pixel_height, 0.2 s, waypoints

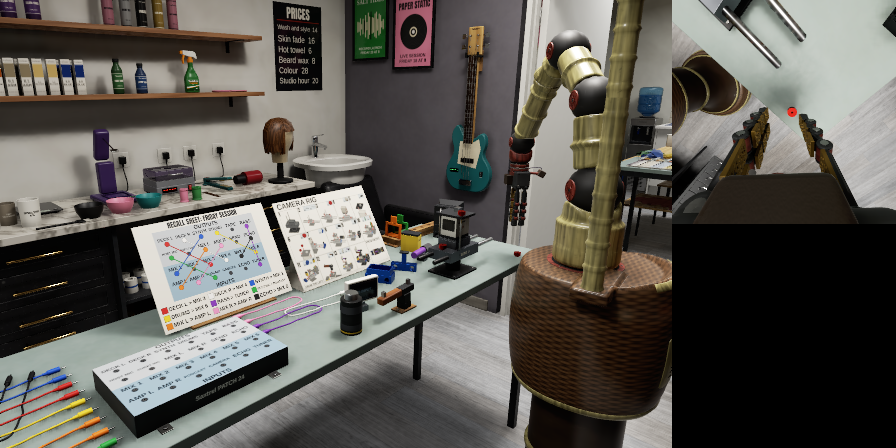R 653 473 1752, 0 100 -1, -2 1 100, 46. Base. Camera 629, 0 27 96, 100 1 0

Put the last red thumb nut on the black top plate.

R516228109501506500500 B500500500
